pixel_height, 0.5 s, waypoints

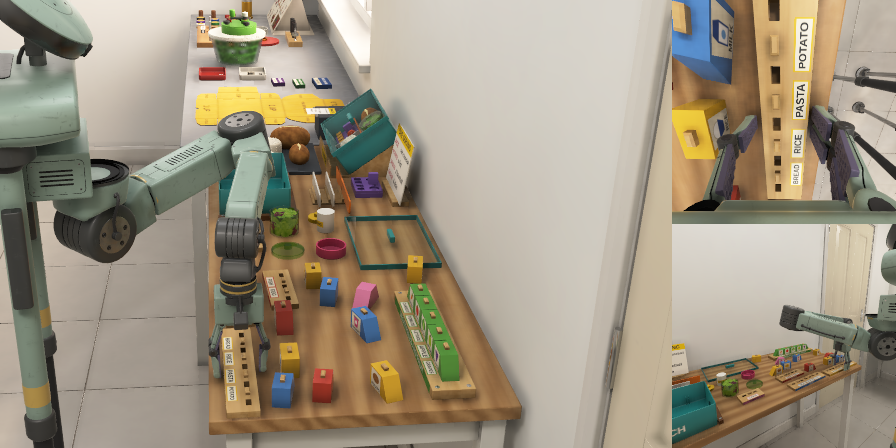R -147 906 1446, 0 100 0, -99 0 -14, 68. Base. Camera 926, 1 40 92, 100 -3 0

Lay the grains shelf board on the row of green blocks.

R239362020500500500461 B500499500
